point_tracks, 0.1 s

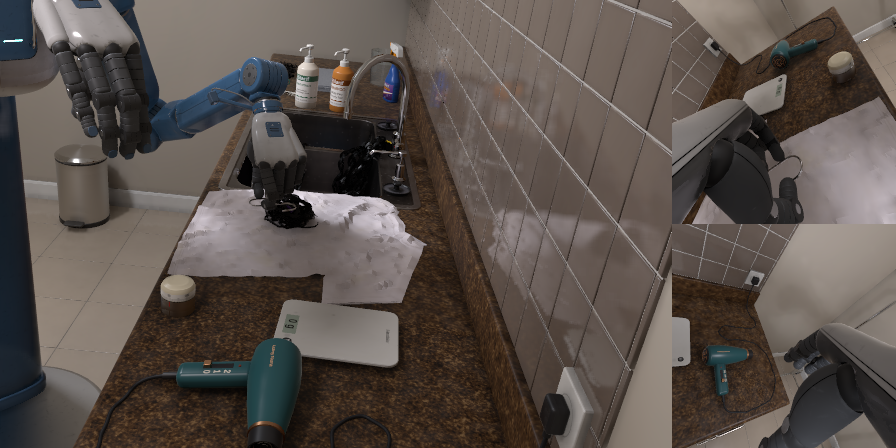R -314 -138 943, -10 90 43, 69 37 -62, 136, tips 21 -15 175, 30 148 177, 6 149 178, -18 150 173, -40 147 146. L -157 -43 1492, -10 90 43, -36 -44 83, 15, tips 24 -41 154, 25 -91 156, 9 -63 93, -14 -60 84, -31 -57 76. Camera 721, 10 -90 -43
0: (102.7, 33.7, 0.892)
1: (80.1, 107.2, 0.991)
2: (135.3, 139.5, 0.894)
3: (0.021, -0.015, 0.175)
4: (0.030, 0.148, 0.177)
5: (0.006, 0.149, 0.178)
6: (-0.018, 0.150, 0.173)
7: (-0.040, 0.147, 0.146)
10: (265.8, 151.4, 1.440)
11: (260.4, 200.1, 1.506)
12: (264.7, 206.8, 1.477)
13: (0.024, -0.041, 0.154)
14: (0.025, -0.091, 0.156)
15: (0.009, -0.063, 0.093)
16: (-0.014, -0.060, 0.084)
17: (-0.031, -0.057, 0.076)

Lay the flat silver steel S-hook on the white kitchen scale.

0: (102.4, 33.7, 0.892)
1: (80.0, 107.3, 0.991)
2: (135.2, 139.6, 0.894)
10: (275.7, 161.0, 1.393)
11: (271.0, 212.7, 1.452)
12: (274.3, 216.6, 1.436)
13: (0.025, -0.045, 0.153)
14: (0.026, -0.086, 0.154)
16: (-0.014, -0.060, 0.083)
17: (-0.030, -0.057, 0.076)
